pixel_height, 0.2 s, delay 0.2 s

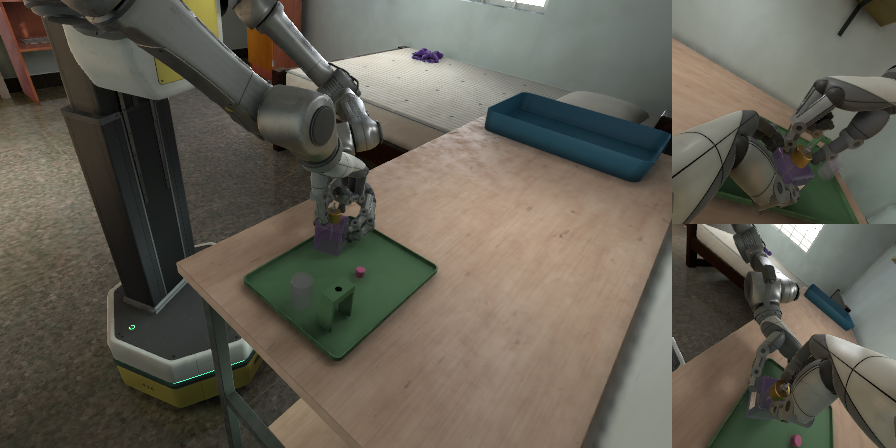R 27 392 567, 1 100 1, 64 -1 77, 19, tips 14 26 134, 17 75 135, 7 47 79, -11 44 71. L 34 428 577, -42 37 -82, -89 0 46, 47, tips 13 -16 134, 25 -80 136, 7 -79 135, -11 -78 131. Camera 478, 5 59 80, 100 -8 0

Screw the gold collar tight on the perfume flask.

R333209088500473500500t500500500i500500500m500500500r500500500 L335224050500500500485t497465491i499520495m499510497r501505499
